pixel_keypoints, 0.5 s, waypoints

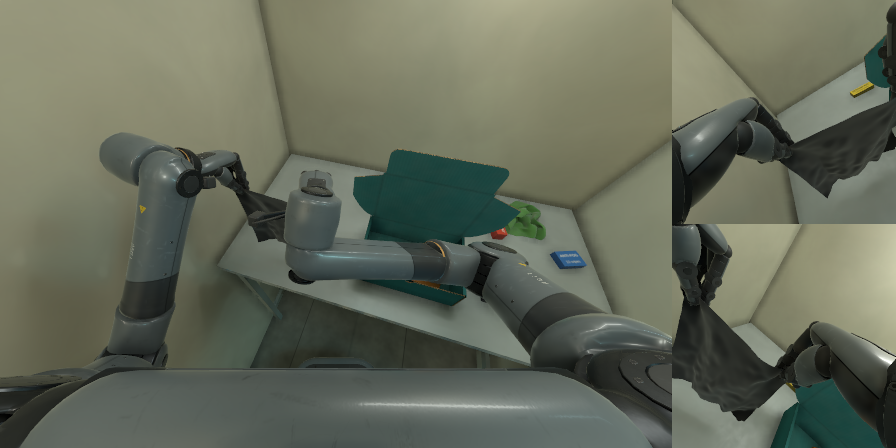R -58 -49 526, -7 32 94, 4 -95 32, 0, tips 11 47 122, 23 47 124, 6 55 128, -12 43 118. L -233 -91 552, 13 48 87, -23 87 -44, 0, tips 14 -41 125, 24 -51 125, 6 -53 126, -13 -48 121. Base. Head 0 54. Camera 685, 0 -58 -81

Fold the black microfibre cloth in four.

R469441496471486493472475495t510532483i498482491m500481491r500500500 L374400498401460495404450496t505482493i499511495m500506497r501500500
